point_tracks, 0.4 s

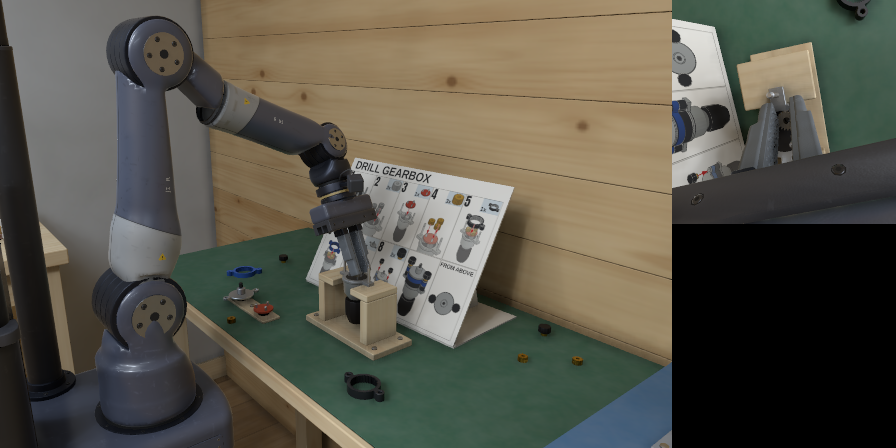R 41 76 1025, 29 96 -4, -74 20 -64, 13. Base. Camera 492, -1 -96 -28
0: (338.4, 200.8, 1.031)
1: (365.1, 263.8, 1.036)
2: (351.6, 268.4, 1.015)
base: (0.000, 0.000, 0.000)

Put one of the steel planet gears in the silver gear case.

0: (338.5, 204.2, 1.032)
1: (362.4, 268.0, 1.034)
2: (354.3, 270.8, 1.021)
